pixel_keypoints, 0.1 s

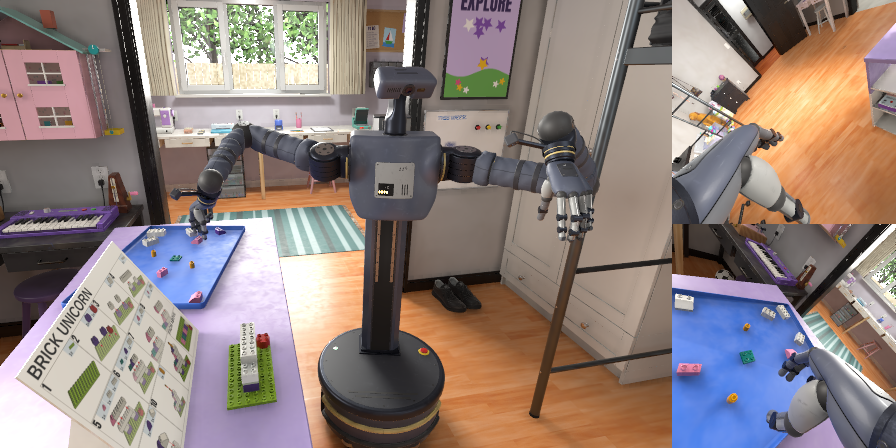R -448 28 1305, -1 93 36, -62 -29 73, 51, tips 15 14 124, 24 79 126, 6 80 126, -10 40 66, -21 39 60. L 473 2 860, -1 93 36, 5 -36 93, 96, tips 15 12 123, 21 -106 124, 4 -106 125, -13 -107 122, -28 -104 102. Base. Camera 614, 0 -93 -36

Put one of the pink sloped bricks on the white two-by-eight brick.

R360458523366514520361504524t500500500i500500500m500500500r500500500l500500499 L726420500 B500500500
